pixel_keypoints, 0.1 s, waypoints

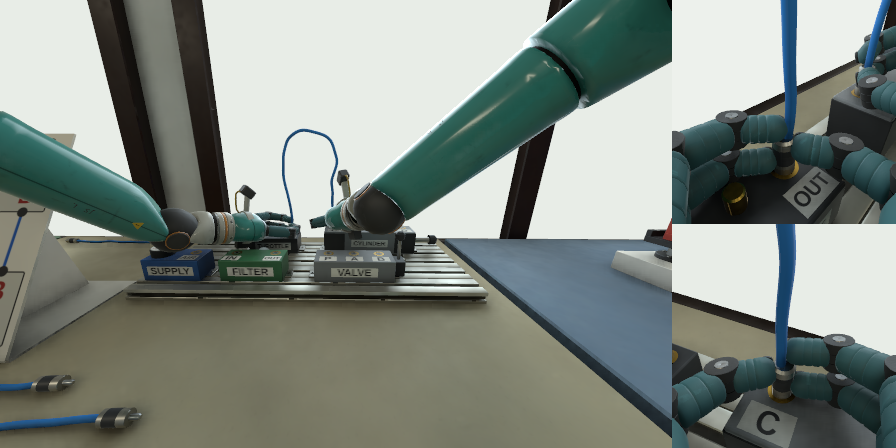R -6 -12 536, -28 4 96, 93 -23 28, 5, tips 0 -13 128, 12 8 131, -12 11 130. L -99 3 539, 71 -3 71, 69 26 -68, 4, tips 0 12 128, 12 -6 129, -12 -11 131. Base. Camera 234, 0 -96 -28

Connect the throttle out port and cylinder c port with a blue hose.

R514486501492492503500490499t500511494i500490495m500490495 L407506503459504507455501498t500490494i500508496m500510495 B500500500
